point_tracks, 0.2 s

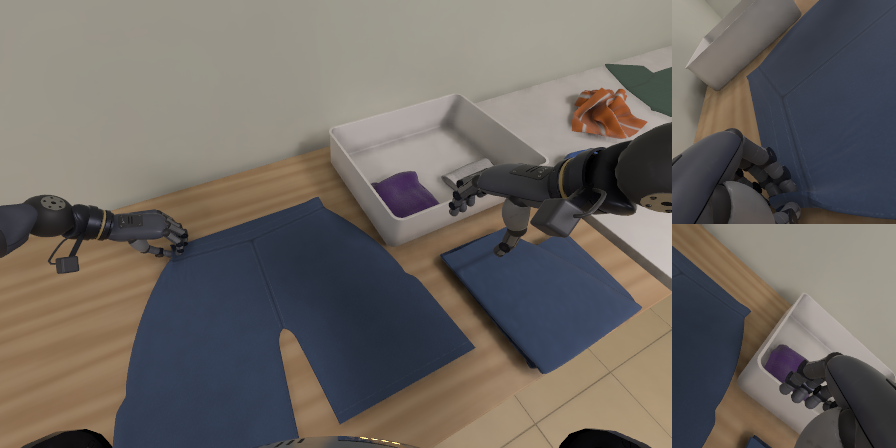R 215 5 448, 0 61 80, -48 -70 53, 72, tips 15 3 124, 21 90 126, 4 90 125, -12 91 122, -27 91 109. L -374 64 679, 11 56 82, -90 40 -15, 6, tips 16 -40 121, 21 -59 123, 4 -63 124, -12 -61 122, -28 -63 109. Base. Head 0 53. Camera 1392, 0 -61 -80
0: (515.7, 165.7, 0.352)
1: (501.0, 248.7, 0.423)
2: (456.2, 205.7, 0.472)
3: (0.015, 0.003, 0.124)
4: (0.021, 0.090, 0.126)
5: (0.004, 0.090, 0.125)
6: (-0.012, 0.091, 0.122)
7: (-0.027, 0.091, 0.109)
10: (136.6, 221.5, 0.580)
11: (165.5, 253.3, 0.677)
12: (177.0, 248.5, 0.681)
13: (0.016, -0.040, 0.121)
14: (0.021, -0.059, 0.123)
15: (0.004, -0.063, 0.124)
16: (-0.012, -0.061, 0.122)
17: (-0.028, -0.063, 0.109)
base: (0.000, 0.000, 0.000)
head: (-0.001, 0.920)

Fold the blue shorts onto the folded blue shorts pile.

0: (515.1, 165.5, 0.353)
1: (500.6, 248.5, 0.424)
2: (455.9, 205.6, 0.473)
6: (-0.013, 0.091, 0.122)
7: (-0.028, 0.093, 0.109)
10: (136.7, 222.5, 0.583)
11: (167.6, 253.4, 0.680)
12: (176.2, 249.7, 0.683)
13: (0.017, -0.047, 0.119)
14: (0.021, -0.055, 0.122)
15: (0.004, -0.060, 0.123)
16: (-0.012, -0.060, 0.122)
17: (-0.028, -0.061, 0.109)
head: (-0.001, 0.922)
